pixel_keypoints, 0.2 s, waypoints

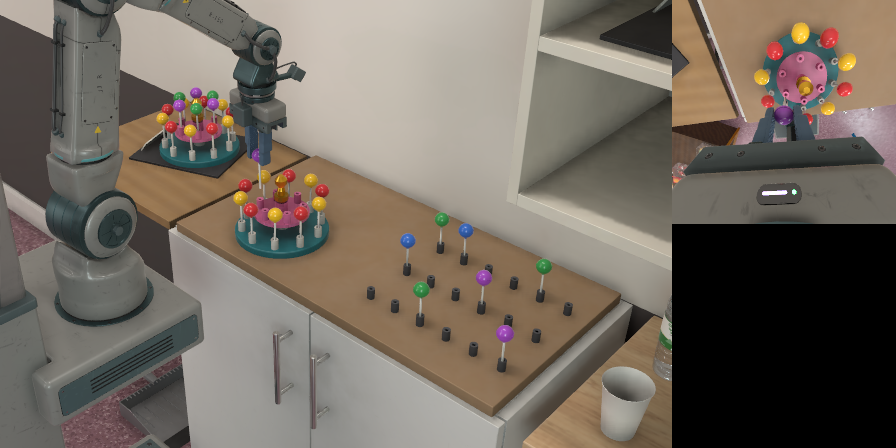R -145 -130 1689, -3 83 56, 67 43 -60, 26. Base. Camera 976, 1 -85 -53

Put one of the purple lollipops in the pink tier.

R421318503416398502429409504
